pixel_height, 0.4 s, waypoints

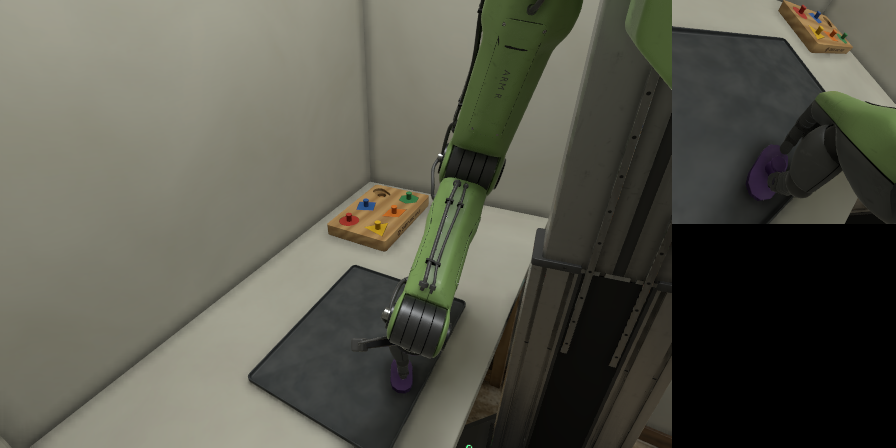R 68 588 464, 1 100 -3, 6 3 100, 14, tips 15 26 125, 15 68 125, 6 44 74, -10 40 66. Base. Camera 632, -5 52 85, 100 9 0

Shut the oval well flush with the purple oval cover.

R400365033500500500499t500500500i500500500m500500500r500500500 B500500500
